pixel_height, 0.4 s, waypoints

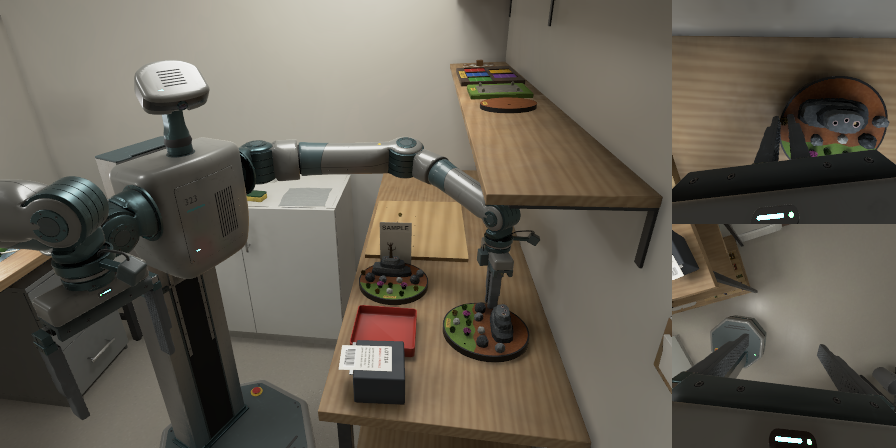R -332 458 480, 0 100 0, -55 0 -83, 128. L 376 745 990, 0 100 0, -3 0 -100, 15. Base. Camera 780, -3 44 90, 100 6 0

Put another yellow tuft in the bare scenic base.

R125373321500500500500 L490300035500500500505 B500500500
